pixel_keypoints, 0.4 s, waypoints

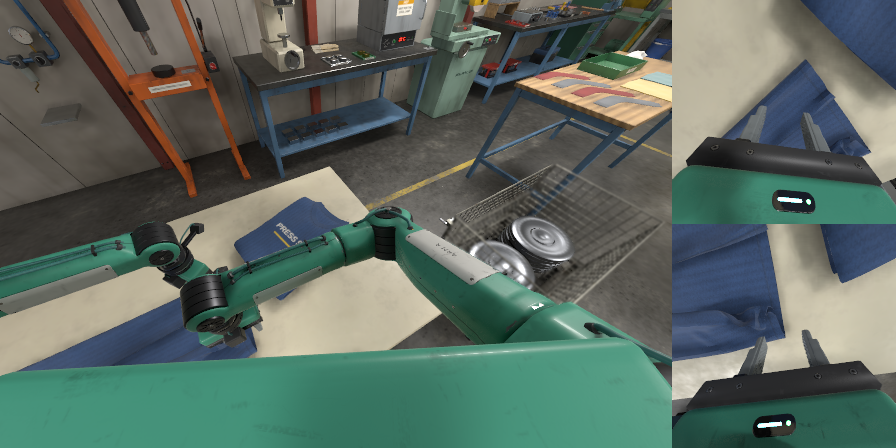R -217 261 539, 0 62 78, 87 -38 30, 52. L -373 166 628, -2 60 80, 92 32 -22, 52. Base. Head -3 52. Camera 1470, 0 -62 -79

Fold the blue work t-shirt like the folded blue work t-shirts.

R389649511 L355547538388578543363579516 B500500500 E500500
